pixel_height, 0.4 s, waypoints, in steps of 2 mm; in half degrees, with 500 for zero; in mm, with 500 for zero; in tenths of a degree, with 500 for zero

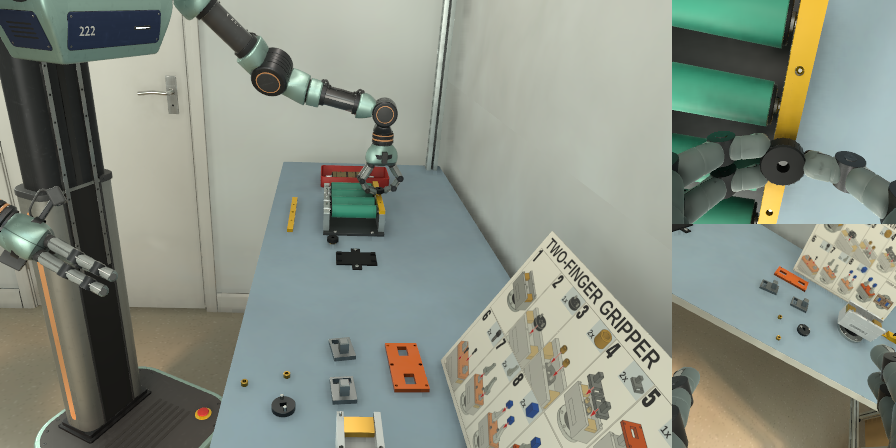R -333 403 688, 83 56 7, 35 -41 -84, 126, tips 0 -75 146, 12 74 147, -12 74 147. L 142 531 1424, 0 100 0, 99 0 15, 21, tips 0 20 129, 12 -17 130, -12 -17 130. Base. Camera 1406, 1 41 91, 100 -3 0

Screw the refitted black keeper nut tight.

R104276501 L378192438500494500502t500502500i500498500m500498500 B500500500
